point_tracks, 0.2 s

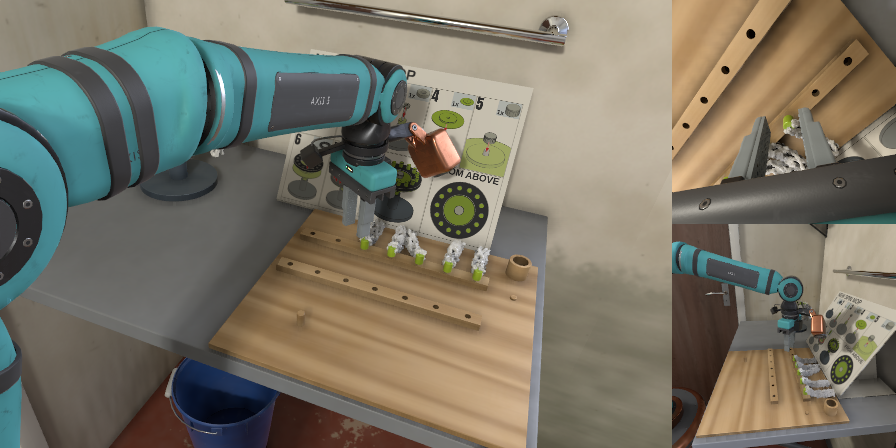R 33 -1 835, -7 83 56, -56 -50 67, 30. Camera 545, 7 -83 -56
0: (362.3, 156.3, 0.768)
1: (364.2, 230.1, 0.819)
2: (346.5, 215.1, 0.852)

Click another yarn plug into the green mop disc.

0: (361.6, 162.0, 0.774)
1: (363.5, 234.9, 0.825)
2: (345.9, 219.8, 0.858)
